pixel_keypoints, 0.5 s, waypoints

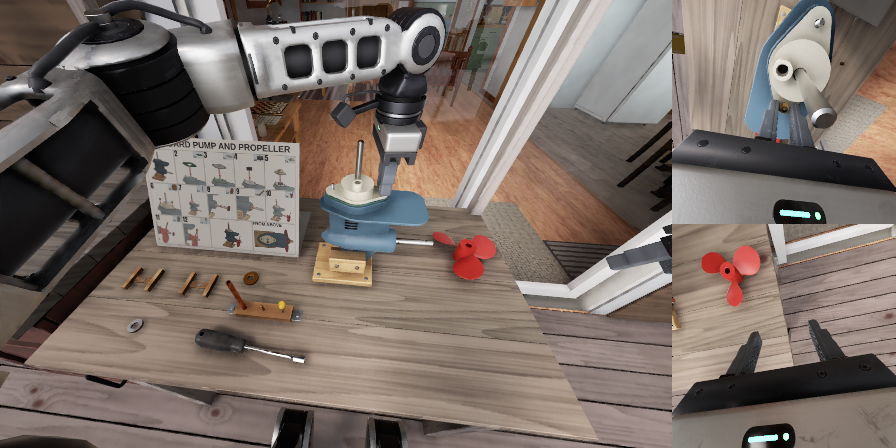R 465 60 335, 3 43 90, 100 6 -6, 66. L 90 -73 419, 0 71 71, -3 -71 71, 16. Base. Head 5 45. Camera 511, 0 -71 -71

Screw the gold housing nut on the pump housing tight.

R903511500 L558340505540432500553447509 B500500500
